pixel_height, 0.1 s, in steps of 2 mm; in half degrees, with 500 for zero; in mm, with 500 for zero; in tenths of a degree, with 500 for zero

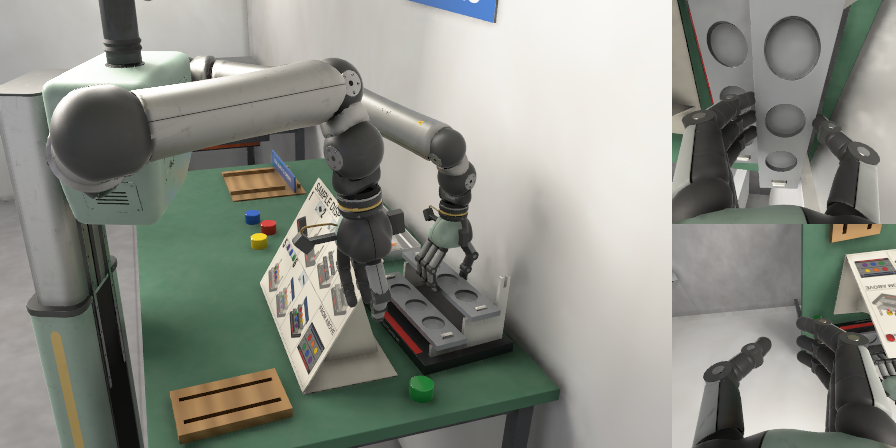R 55 486 771, 13 99 4, -28 0 96, 29, tips 0 -24 145, 23 23 147, 0 22 147, -23 22 147. L 245 685 1185, 0 100 0, 92 0 38, 62, tips 0 42 145, 23 -38 146, 0 -38 146, -23 -38 146. Base. Camera 1617, 0 43 90, 100 -1 0

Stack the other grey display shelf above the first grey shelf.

R370300566500500500501t500500500i500500500m500500500r500500500 L446278464500500500485t500474495i500514498m500514498r500514498 B500500500
